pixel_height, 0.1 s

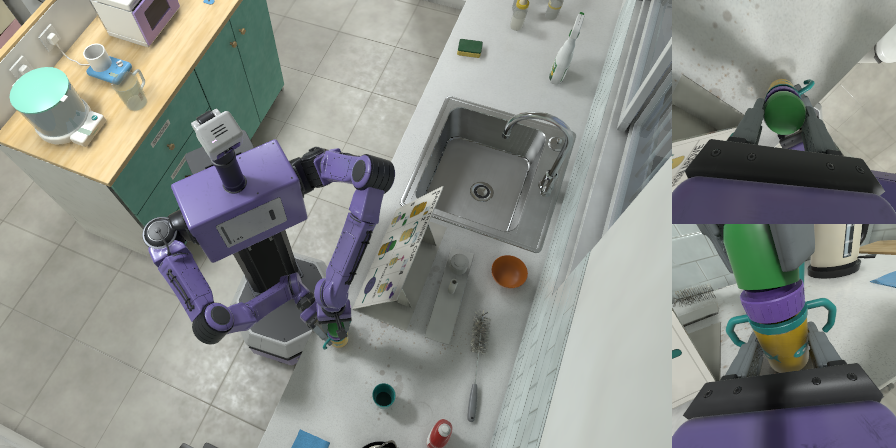R -105 1695 478, 68 21 -70, -72 0 -70, 60. L -102 1600 475, 0 99 -15, -100 -2 -10, 52. Base. Camera 1735, -6 89 45, 100 6 0

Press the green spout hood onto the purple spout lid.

R336333040500500500490 L335324134492500499491 B500500500
